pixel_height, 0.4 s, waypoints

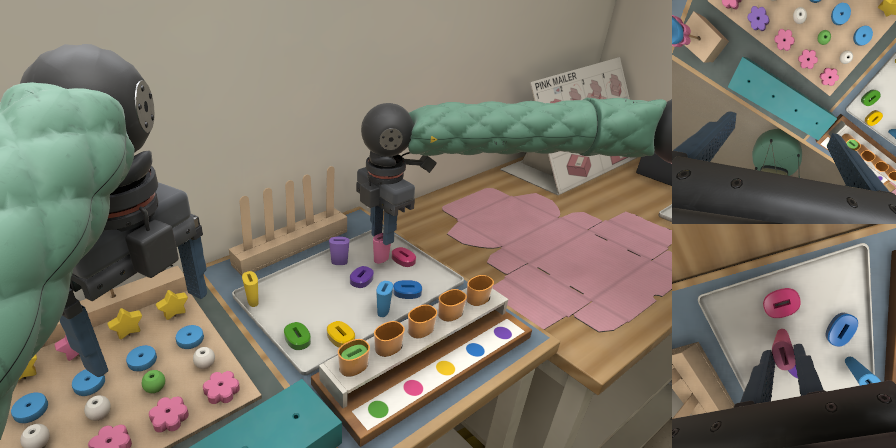R 84 520 784, 0 100 0, 56 0 -83, 25. L -181 328 350, 0 100 0, 53 0 85, 110. Camera 601, -1 54 84, 100 1 0

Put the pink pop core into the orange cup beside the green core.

R387241152500500500494 L148319273500500500500
